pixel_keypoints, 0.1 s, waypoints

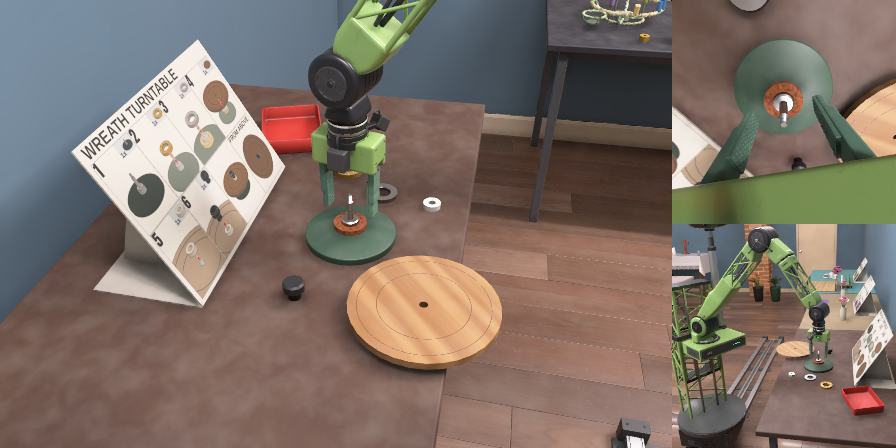R 24 -31 1105, 4 80 60, 88 25 -40, 72. Base. Camera 702, -3 -80 -60

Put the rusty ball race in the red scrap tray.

R512403516 B500500500
